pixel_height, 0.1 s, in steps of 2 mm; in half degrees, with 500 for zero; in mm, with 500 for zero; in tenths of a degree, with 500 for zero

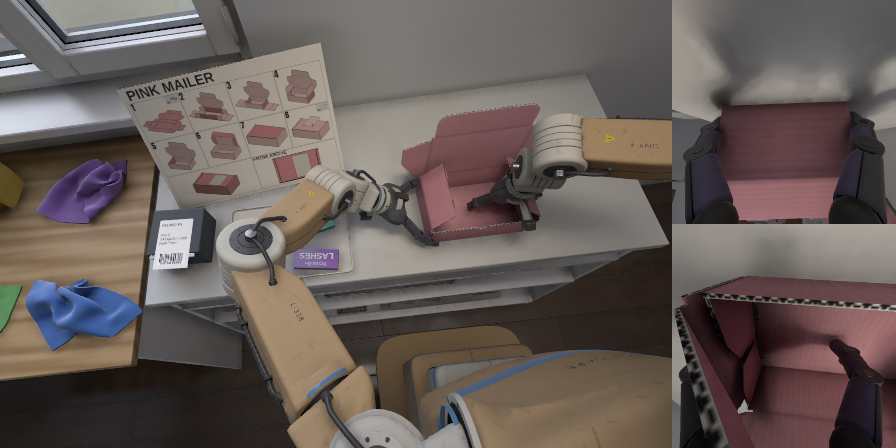R 308 775 375, 7 97 21, -99 9 -9, 110, tips 0 -64 146, 0 63 146. L 145 779 358, 74 67 9, -11 0 99, 126, tips 0 77 143, 0 -73 145. Base. Camera 1559, -8 91 40, 100 8 0

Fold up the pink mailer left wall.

R497204387500500502485t500507502i500499501 L428211392500501499492t500475507i500535508 B500500500
